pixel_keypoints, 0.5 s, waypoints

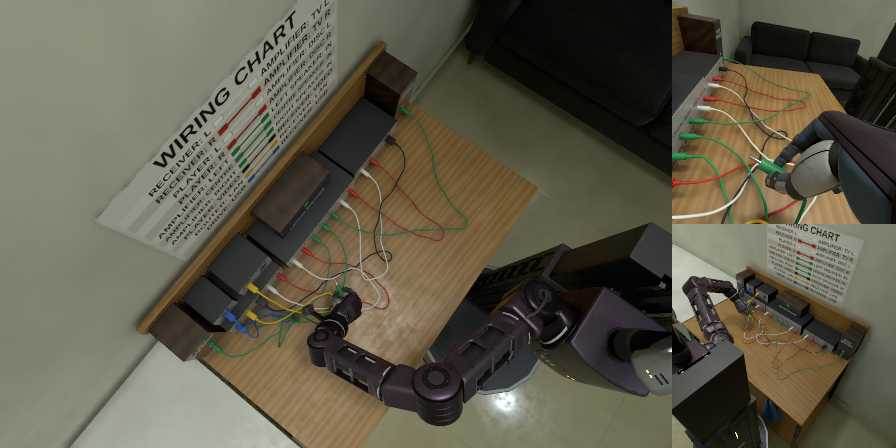R 13 178 1087, -22 -22 95, 89 -45 10, 1, tips 13 29 105, 14 49 106, 6 37 54, -8 35 48, -18 34 44. Base. Camera 1240, 0 -24 -97

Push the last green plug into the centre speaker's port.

R516629501501602501506598500t502509497i501490496m500500501r500499500l500499501 B500500500
